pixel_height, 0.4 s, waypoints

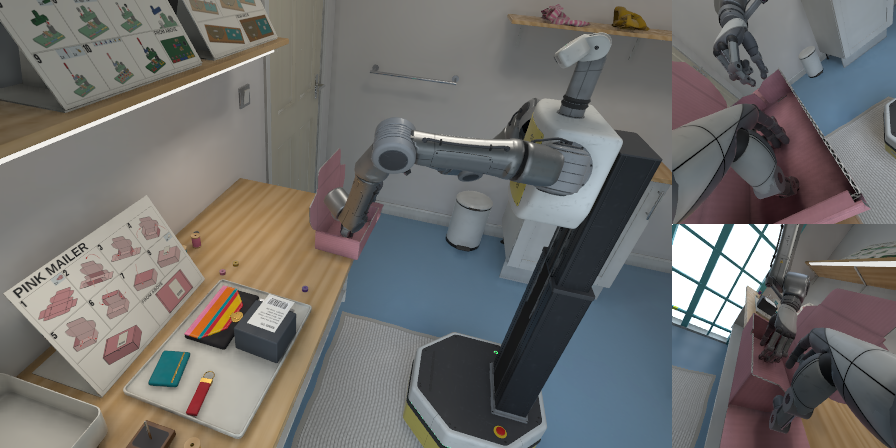R 169 775 1329, -24 93 -29, -60 -38 -71, 29, tips 15 19 122, 16 82 123, 6 47 80, -11 44 71. L 99 833 1178, -1 100 0, -28 0 -96, 54, tips 13 -16 134, 24 -84 135, 6 -87 135, -11 -87 131. Base. Camera 851, 4 55 83, 100 -7 0

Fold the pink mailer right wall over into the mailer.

R371196104498516502499t500500500i500500500m500500500r500500500 L346240007500500499498t501494499i500496500m499497502 B500500500
